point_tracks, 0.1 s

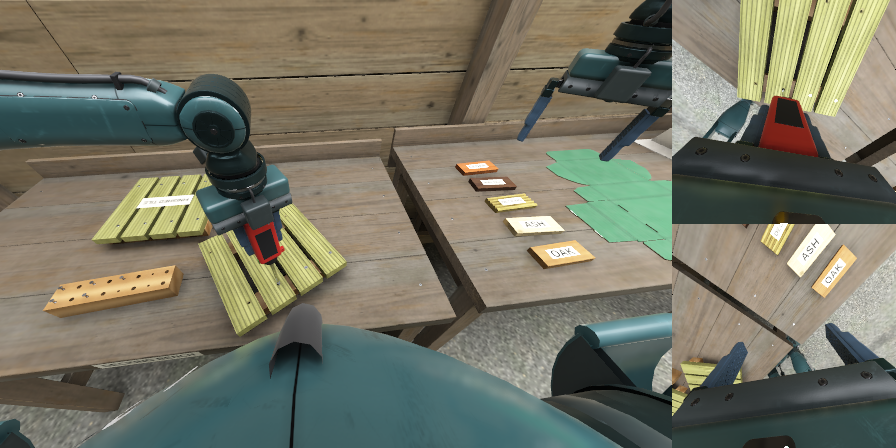R 392 -141 384, -1 67 74, 84 40 -36, 110. L -126 28 385, -2 67 74, 81 -43 41, 42. Base. Camera 504, 0 -68 -73
0: (632.9, 55.1, 0.295)
1: (520.4, 131.3, 0.407)
2: (612.2, 152.0, 0.361)
10: (242.0, 183.2, 0.296)
11: (278.3, 231.1, 0.398)
12: (244.4, 247.5, 0.372)
base: (0.000, 0.000, 0.000)

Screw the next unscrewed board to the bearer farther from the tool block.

0: (630.9, 55.6, 0.297)
1: (519.5, 131.4, 0.409)
2: (610.8, 151.9, 0.362)
10: (243.7, 191.6, 0.305)
11: (277.0, 237.3, 0.405)
12: (249.3, 250.9, 0.385)
